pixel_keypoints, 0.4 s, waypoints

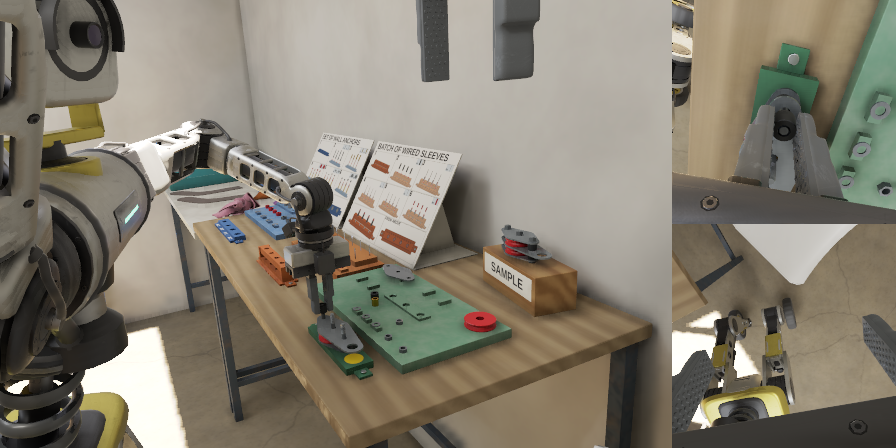R 88 -108 347, 9 96 27, 18 25 -95, 110. L -26 152 970, 8 96 28, 91 -19 36, 16. Base. Camera 1308, -9 -96 -27

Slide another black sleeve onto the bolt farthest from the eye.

R625072498 L480540504497625506474634502 B500500500
